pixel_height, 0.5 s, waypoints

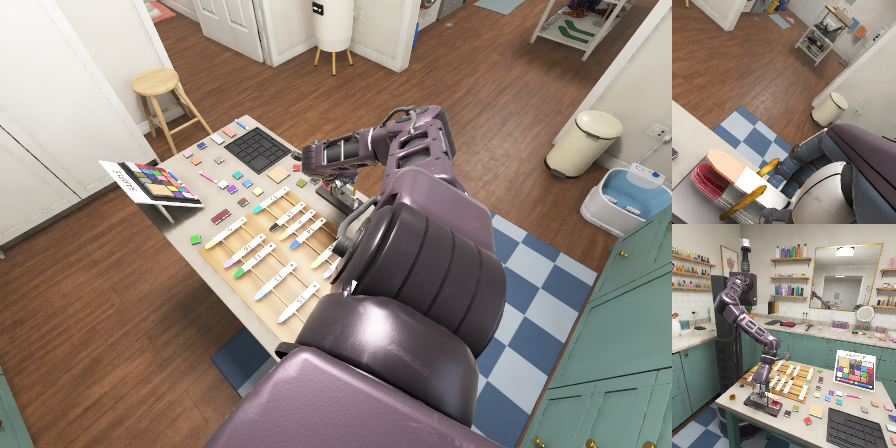R 10 643 569, -3 100 5, 69 -2 72, 14, tips 13 26 104, 20 52 106, 5 52 105, -9 36 47, -18 35 43. Base. Head -64 56. Camera 706, 0 83 56, 100 0 0

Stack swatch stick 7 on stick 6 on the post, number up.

R338188041500498500486t501510498i499494498m500496498r500499501l500500500 B500500500 E500500
